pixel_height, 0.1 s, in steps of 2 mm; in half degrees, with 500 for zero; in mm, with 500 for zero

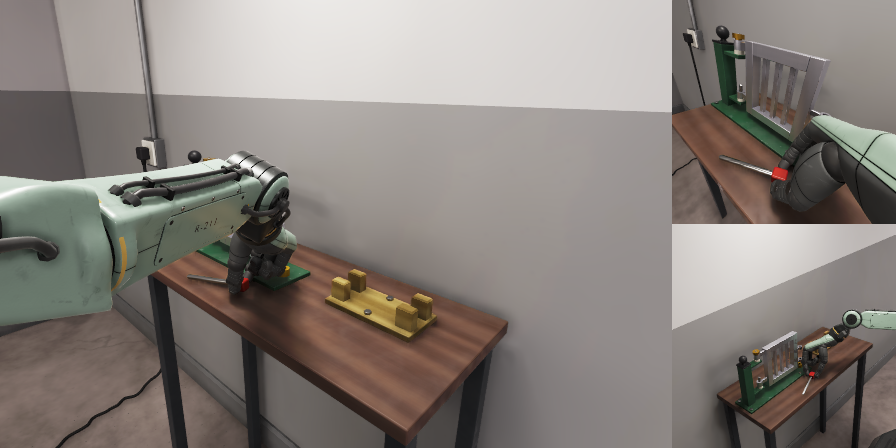R -154 308 620, -39 91 17, 39 0 92, 6, tips 20 38 149, 21 74 150, 8 52 89, -13 49 80. Camera 1043, 0 31 95, 100 -2 0

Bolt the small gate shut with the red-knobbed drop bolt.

R242279367500500500499t500501500i500499499m500500499r500500500
